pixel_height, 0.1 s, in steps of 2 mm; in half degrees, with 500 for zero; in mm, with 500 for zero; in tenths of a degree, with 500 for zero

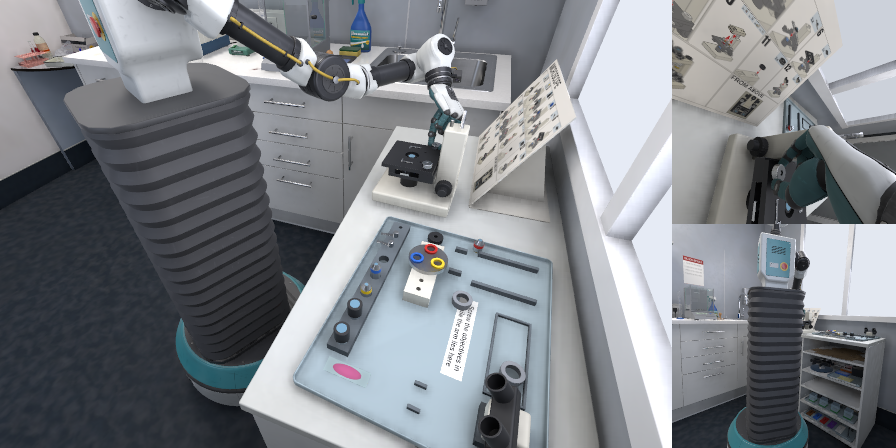R 250 426 813, -34 91 -25, 59 0 -81, 8, tips 14 29 124, 16 60 125, 7 45 63, -10 43 56, -22 41 51. Base. Camera 1382, -2 65 76, 100 3 0

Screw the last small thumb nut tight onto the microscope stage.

R437143478501500500492t502510498i501493498m500500500r500500500l501499501 B500500500
